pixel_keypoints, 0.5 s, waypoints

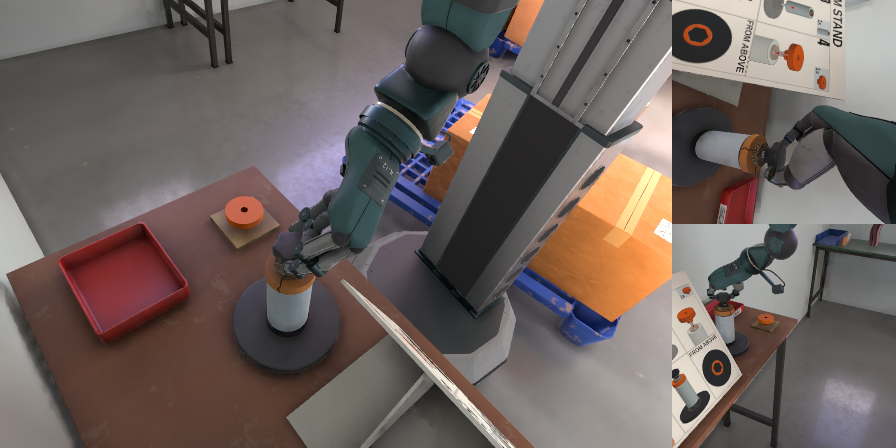R -42 25 441, -72 42 54, -6 75 -66, 20, tips 15 21 124, 15 70 125, 7 43 68. Camera 1329, 12 -64 -76

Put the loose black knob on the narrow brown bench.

R551453492462516482458546504t501515497i502486496m500501496
